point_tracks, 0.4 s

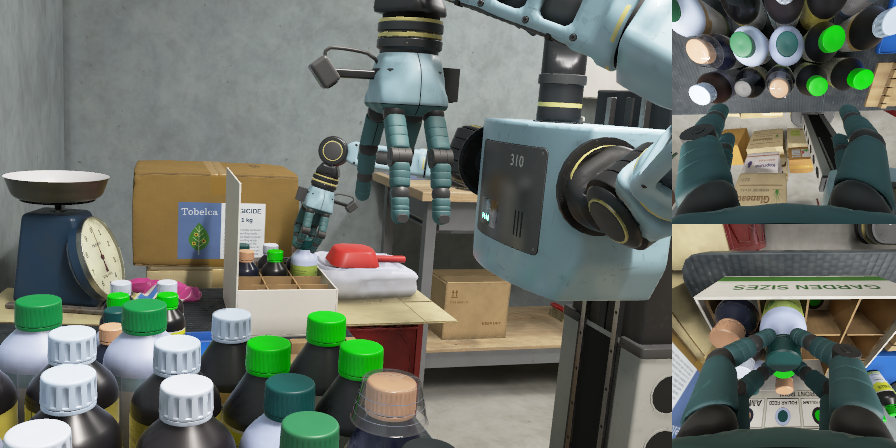R -71 45 1582, -31 95 10, 24 18 -95, 13, tips 19 -15 130, 19 14 130, -19 12 130, -19 -12 130. L 60 -25 658, -5 98 18, -21 -18 96, 112, tips 19 66 131, 19 -66 131, -19 -66 131, -19 66 131. Base. Camera 1226, 6 -98 -18
0: (319.9, 192.9, 1.570)
1: (302.4, 241.3, 1.598)
2: (305.3, 244.4, 1.566)
3: (0.019, -0.015, 0.130)
4: (0.019, 0.014, 0.130)
5: (-0.019, 0.012, 0.130)
6: (-0.019, -0.012, 0.130)
10: (406.7, 67.5, 0.637)
11: (379.1, 187.4, 0.722)
12: (420.2, 207.9, 0.595)
13: (0.019, 0.066, 0.131)
14: (0.019, -0.066, 0.131)
15: (-0.019, -0.066, 0.131)
16: (-0.019, 0.066, 0.131)
base: (0.000, 0.000, 0.000)

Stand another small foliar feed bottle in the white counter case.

0: (319.7, 205.4, 1.575)
1: (302.7, 254.1, 1.596)
2: (304.4, 256.1, 1.577)
3: (0.019, -0.012, 0.129)
4: (0.020, 0.005, 0.127)
5: (-0.018, 0.007, 0.129)
6: (-0.018, -0.006, 0.128)
10: (406.9, 67.5, 0.637)
11: (379.3, 187.4, 0.722)
12: (420.4, 208.1, 0.595)
